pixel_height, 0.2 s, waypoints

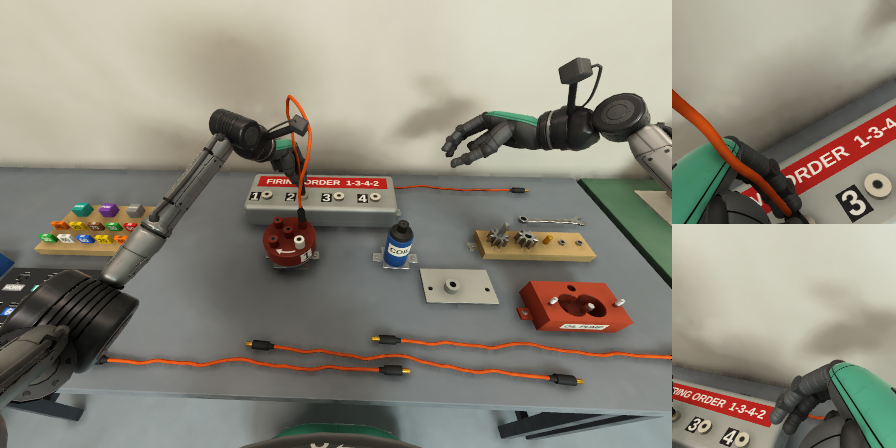R 226 296 453, -73 69 -2, -5 -3 100, 23, tips 15 28 124, 24 66 125, 6 66 125, -10 40 66, -22 39 60. L -87 408 516, 27 96 -2, -10 1 -99, 4, tips 16 -37 124, 23 -55 124, 6 -58 125, -10 -42 58, -22 -41 53. Base. Camera 531, 0 74 68, 100 0 0

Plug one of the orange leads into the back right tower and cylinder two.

R453154235500500500501t500501500i500501500m500500500r500500500l500500500 L300184110500500500496t499493498i500502500m499506498r500500499l500499498 B500500500
